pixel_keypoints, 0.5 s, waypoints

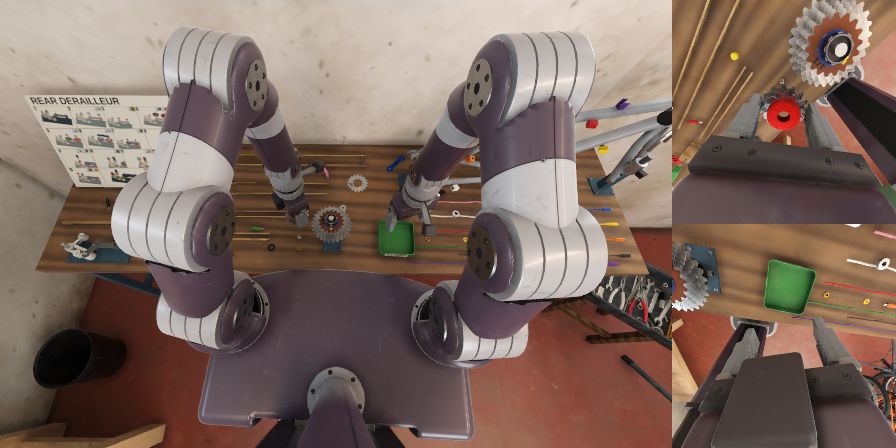R 181 -11 765, 1 41 91, 94 -31 13, 79. L -107 -32 798, 1 41 91, 50 79 -36, 61. Base. Camera 1667, 0 -41 -91

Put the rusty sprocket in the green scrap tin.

R503449536485492531520475531 L409444505427493507416463502 B500500500
